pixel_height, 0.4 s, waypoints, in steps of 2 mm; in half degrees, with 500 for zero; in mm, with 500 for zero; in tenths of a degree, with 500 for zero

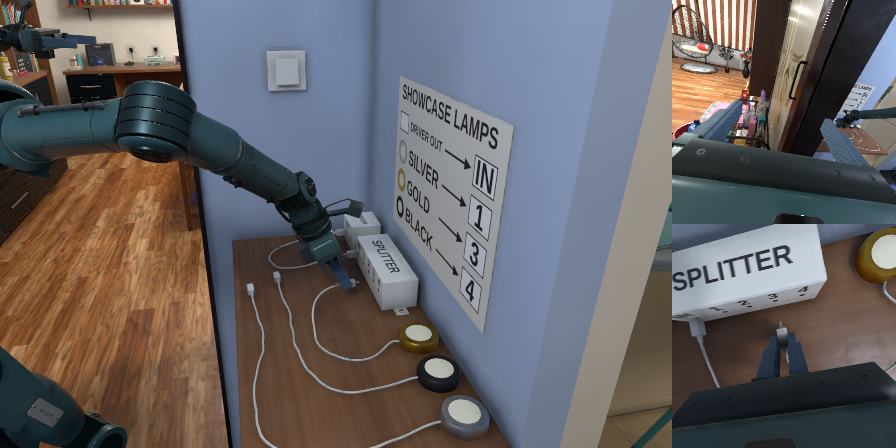R 15 499 831, 42 90 8, 22 -2 -98, 12. L -639 104 1331, 100 7 5, 5 -1 -100, 110. Base. Camera 1400, 0 42 91, 100 0 0

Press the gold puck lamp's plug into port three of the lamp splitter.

R346280449500501500488 L081041648 B500500500
